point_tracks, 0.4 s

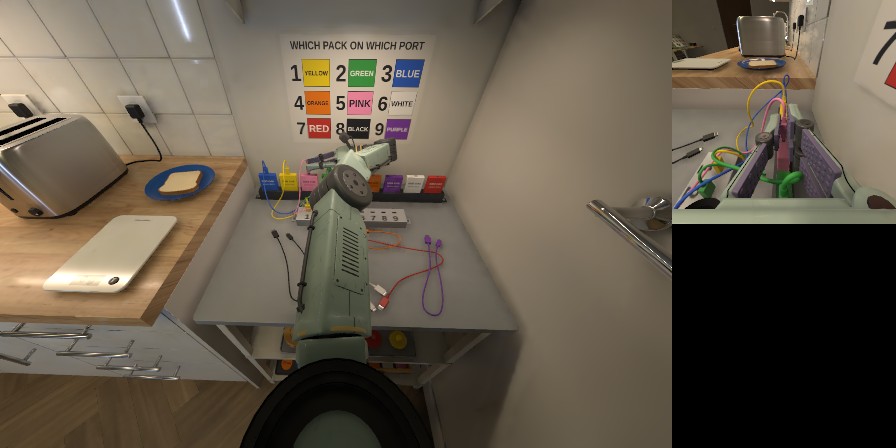R -81 -198 755, -97 14 18, 3 -71 71, 7. Base. Head 1 45. Camera 529, 0 -71 -70
0: (345.8, 157.3, 0.734)
1: (310.5, 166.3, 0.746)
2: (311.3, 162.1, 0.765)
base: (0.000, 0.000, 0.000)
head: (0.010, 0.778)

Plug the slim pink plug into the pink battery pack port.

0: (345.8, 158.8, 0.737)
1: (310.8, 167.2, 0.752)
2: (311.4, 164.1, 0.766)
head: (0.008, 0.778)
